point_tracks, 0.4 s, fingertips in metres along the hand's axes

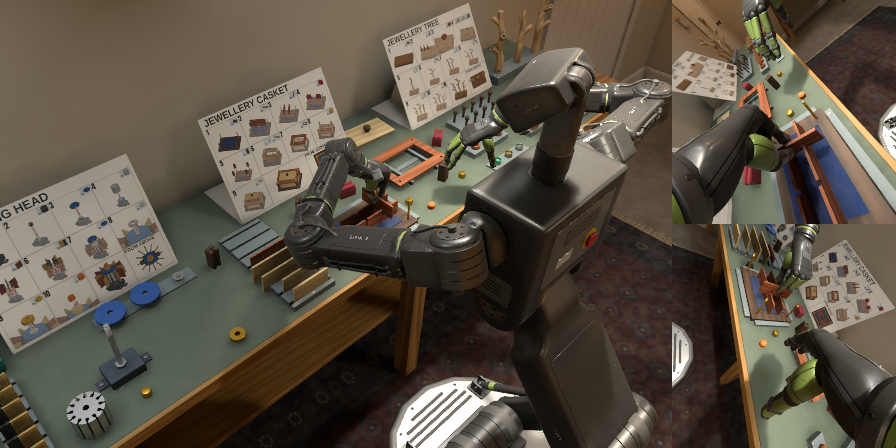R 365 -161 1670, 0 74 67, -100 2 -2, 96, tips 15 -12 123, 21 106 124, 4 106 125, -13 107 122, -28 104 102. L 110 -69 1632, 5 74 67, -73 49 -48, 0, tips 16 -37 124, 16 -53 126, 6 -45 63, -10 -43 56, -22 -42 51. Base. Camera 1125, -1 -75 -67
0: (477.3, 125.6, 1.589)
1: (491.7, 162.9, 1.671)
2: (449.0, 163.7, 1.668)
3 thumb: (0.015, -0.012, 0.123)
4 index: (0.021, 0.106, 0.124)
5 middle: (0.004, 0.106, 0.125)
6 ring: (-0.013, 0.107, 0.122)
7 little: (-0.028, 0.104, 0.102)
10: (376.2, 160.3, 1.552)
11: (374.0, 198.7, 1.628)
12: (379.3, 195.2, 1.637)
13 thumb: (0.016, -0.037, 0.124)
14 index: (0.016, -0.053, 0.126)
15 middle: (0.006, -0.045, 0.063)
16 ring: (-0.010, -0.043, 0.056)
17 little: (-0.022, -0.042, 0.051)
base: (0.000, 0.000, 0.000)

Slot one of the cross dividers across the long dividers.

0: (477.3, 125.7, 1.589)
1: (491.7, 162.9, 1.671)
2: (449.0, 163.7, 1.669)
10: (376.1, 163.6, 1.558)
11: (373.9, 201.7, 1.634)
12: (379.2, 198.2, 1.644)
13 thumb: (0.017, -0.045, 0.122)
14 index: (0.018, -0.043, 0.123)
16 ring: (-0.011, -0.043, 0.056)
